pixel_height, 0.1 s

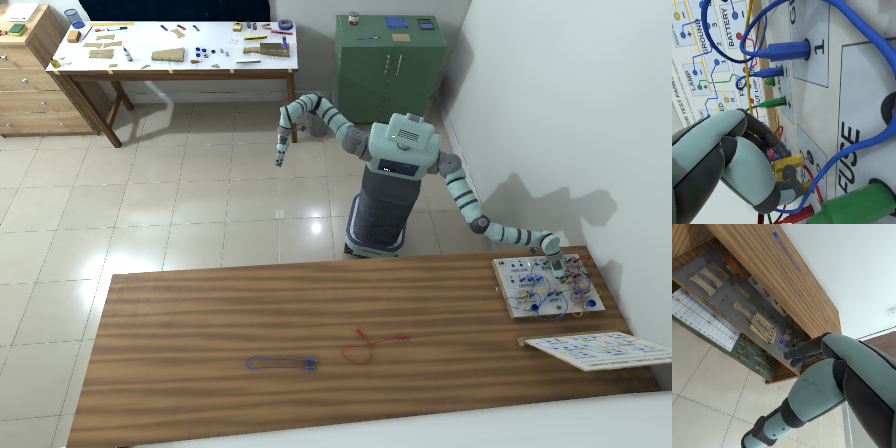R -194 1197 1065, -14 99 5, -22 1 -98, 81, tips 13 -10 103, 18 89 104, 3 90 105. L 1092 1338 536, 73 67 -13, 12 5 99, 2, tips 13 -26 91, 16 -45 93, 6 -38 52. Base. Camera 1389, 4 86 51, 100 -5 0

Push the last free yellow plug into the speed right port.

R282156192500500500500 L562276049500500500498t505476485i506523480m500500500 B500500500
